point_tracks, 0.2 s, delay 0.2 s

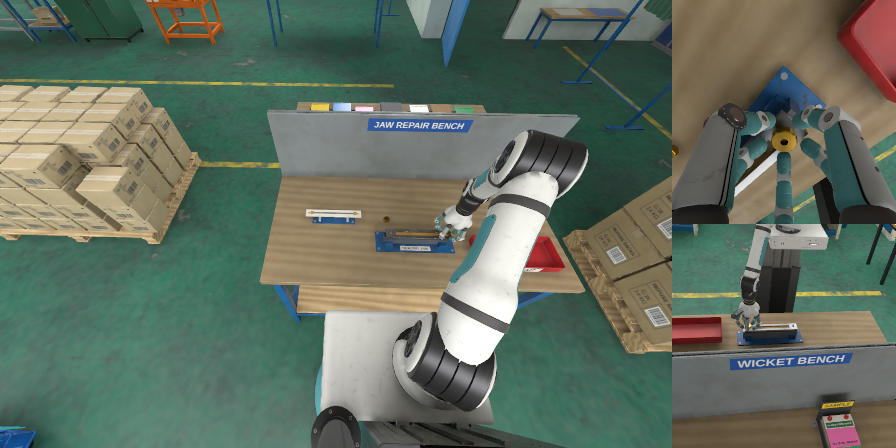R 461 33 1003, 0 56 83, -25 80 -54, 41, tips 0 -29 146, 27 -9 146, 16 23 146, -17 23 146, -27 -9 146. Base. Camera 944, 0 -56 -83
0: (459.1, 213.8, 0.903)
1: (446.7, 225.0, 1.019)
2: (446.7, 237.1, 0.986)
3: (0.000, -0.029, 0.146)
4: (0.027, -0.009, 0.146)
5: (0.016, 0.023, 0.146)
6: (-0.017, 0.023, 0.146)
7: (-0.027, -0.009, 0.146)
base: (0.000, 0.000, 0.000)

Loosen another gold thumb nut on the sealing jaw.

0: (459.1, 213.9, 0.903)
1: (446.5, 226.3, 1.016)
2: (446.8, 236.0, 0.989)
3: (0.000, -0.022, 0.146)
4: (0.019, -0.007, 0.146)
5: (0.013, 0.017, 0.146)
6: (-0.012, 0.017, 0.146)
7: (-0.019, -0.006, 0.146)
